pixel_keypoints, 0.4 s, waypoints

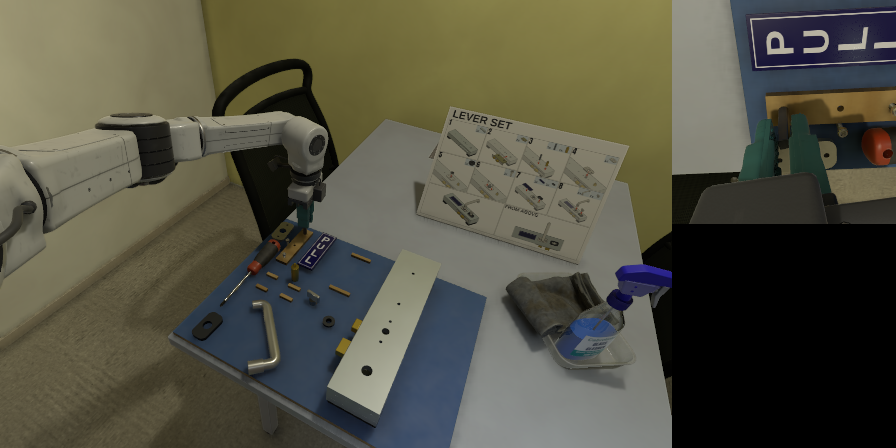R -77 -10 928, -6 76 65, -33 60 -73, 13. Base. Camera 1415, 6 -76 -65

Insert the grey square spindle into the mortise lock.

R469432498470488493467494503 B500500500
